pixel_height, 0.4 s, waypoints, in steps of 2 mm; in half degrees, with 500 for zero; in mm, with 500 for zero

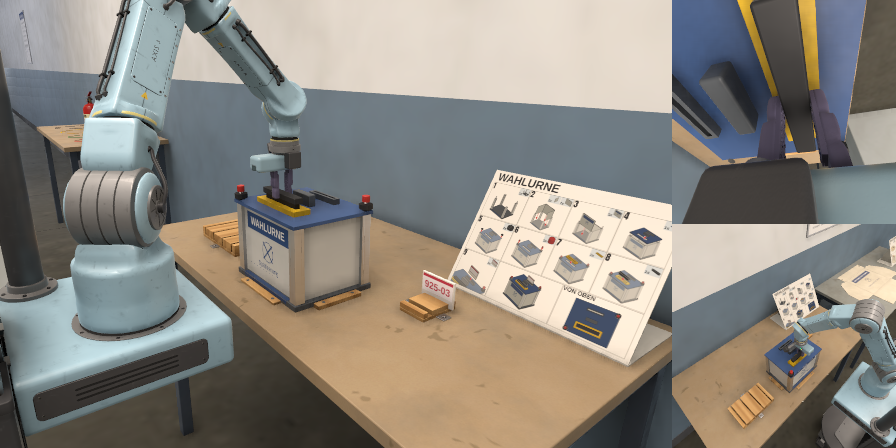R -111 268 1069, 0 100 0, -80 0 -59, 21. Camera 1297, 0 31 95, 100 -1 0

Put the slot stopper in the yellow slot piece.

R285194510500500500479
